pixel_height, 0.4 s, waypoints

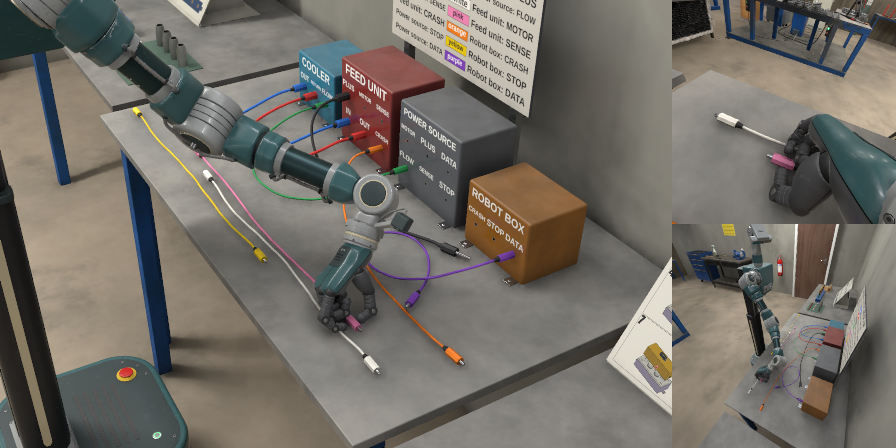R 25 993 1139, 22 91 -34, -86 1 -52, 10, tips 18 29 106, 18 65 107, 6 44 74, -10 40 66, -21 39 60. Base. Camera 989, 0 57 82, 100 0 0

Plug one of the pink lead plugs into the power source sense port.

R352328000500500500492t500505500i501493501m500500500r500500501l501500500 B500500500
